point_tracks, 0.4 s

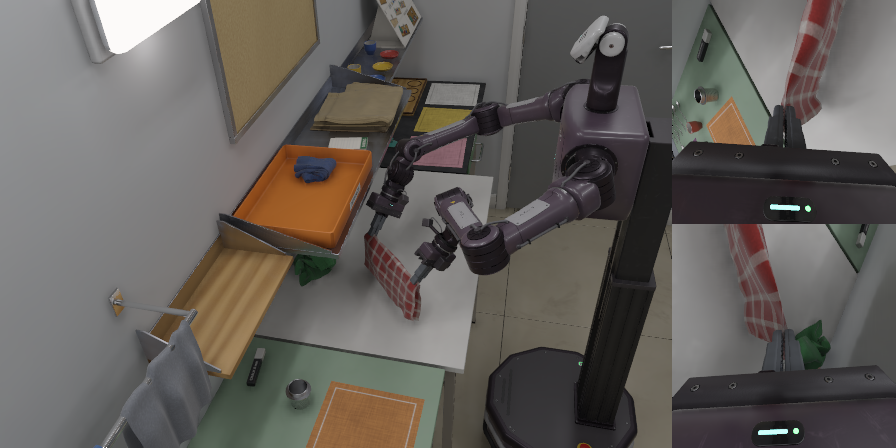R 119 27 1899, -40 90 19, -82 -26 -51, 2. L 229 160 1705, -52 75 40, 74 15 66, 2. Base. Camera 1324, -8 -80 -59
0: (387.9, 197.5, 1.876)
1: (375.0, 232.3, 1.905)
2: (369.5, 230.6, 1.893)
10: (439.7, 248.1, 1.657)
11: (417.4, 279.3, 1.713)
12: (412.5, 278.5, 1.698)
base: (0.000, 0.000, 0.000)

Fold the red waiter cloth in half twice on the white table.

0: (387.6, 197.7, 1.876)
1: (374.4, 232.5, 1.903)
2: (369.4, 230.9, 1.893)
10: (439.6, 248.1, 1.657)
11: (417.4, 279.4, 1.712)
12: (412.7, 278.7, 1.699)
